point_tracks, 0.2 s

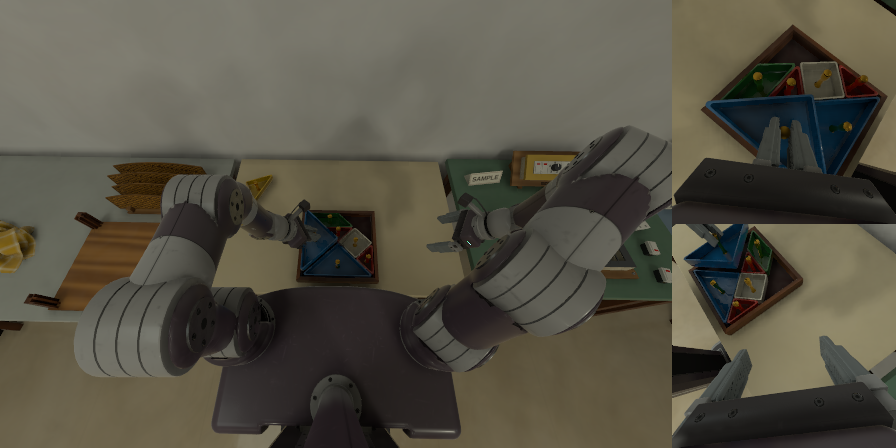R 300 27 737, -51 16 85, 47 -77 43, 94. L -72 35 821, 51 14 85, 48 77 -42, 15. Base. Camera 832, 0 -48 -88
0: (477.6, 226.2, 0.636)
1: (431.3, 248.1, 0.713)
2: (442.8, 217.4, 0.762)
10: (288.4, 229.0, 0.720)
11: (315.4, 237.8, 0.814)
12: (310.6, 229.4, 0.829)
base: (0.000, 0.000, 0.000)

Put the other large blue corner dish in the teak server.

0: (477.6, 226.1, 0.636)
1: (431.3, 248.1, 0.713)
2: (442.7, 217.3, 0.762)
10: (288.5, 228.9, 0.719)
11: (314.3, 236.0, 0.817)
12: (311.5, 231.1, 0.826)
